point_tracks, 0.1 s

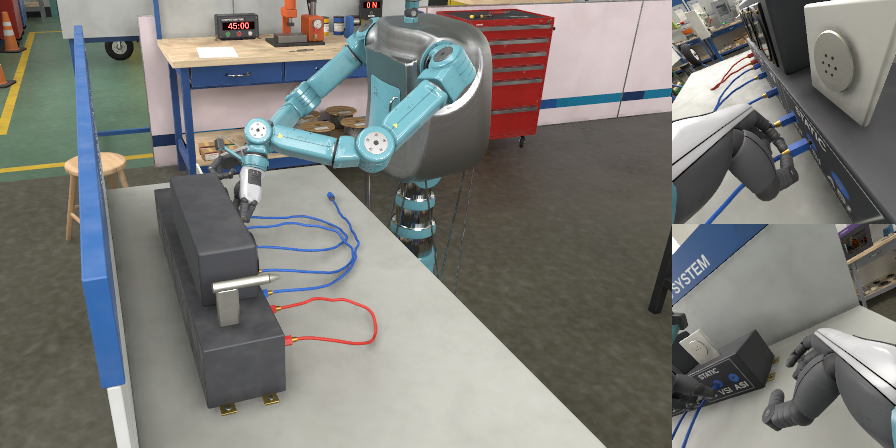R -279 -120 1669, 11 70 -71, -99 4 -11, 25, tips 16 19 106, 16 74 107, 7 44 74. L -241 -2 1488, -41 84 34, -36 -49 79, 0, tips 17 -35 106, 19 -53 108, 7 -45 63. Base. Camera 710, 2 -90 -44
0: (230.6, 150.5, 1.754)
1: (238.6, 177.9, 1.671)
2: (221.7, 178.4, 1.666)
3: (0.016, 0.019, 0.106)
4: (0.016, 0.074, 0.107)
5: (0.007, 0.044, 0.074)
10: (251.9, 178.4, 1.447)
11: (232.5, 220.2, 1.496)
12: (234.5, 224.4, 1.480)
13: (0.017, -0.035, 0.106)
14: (0.019, -0.053, 0.108)
15: (0.007, -0.045, 0.063)
base: (0.000, 0.000, 0.000)

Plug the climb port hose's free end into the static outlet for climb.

0: (230.3, 150.4, 1.754)
1: (238.4, 177.9, 1.671)
2: (221.3, 178.4, 1.666)
4: (0.016, 0.075, 0.107)
10: (247.2, 177.2, 1.444)
11: (227.8, 219.1, 1.493)
12: (229.6, 223.3, 1.477)
13: (0.019, -0.050, 0.098)
14: (0.022, -0.040, 0.100)
